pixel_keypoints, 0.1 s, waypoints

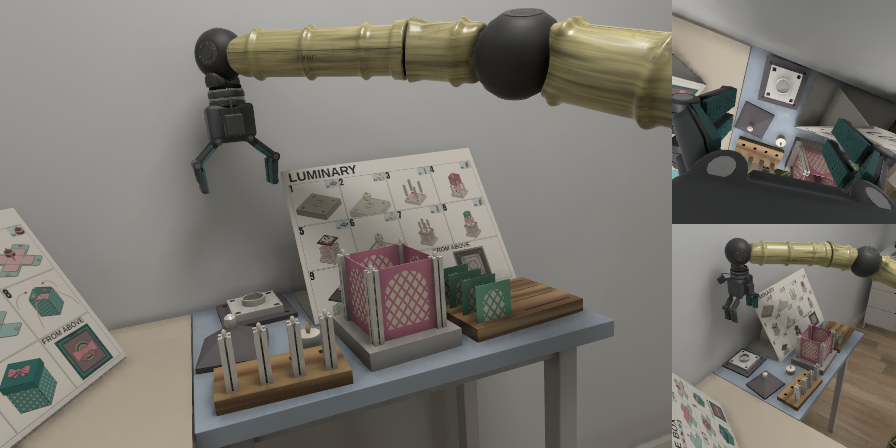R -177 -67 852, 9 97 23, 93 -17 33, 112. Camera 335, -10 -97 -20

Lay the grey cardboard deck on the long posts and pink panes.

R400443540374545536443527533
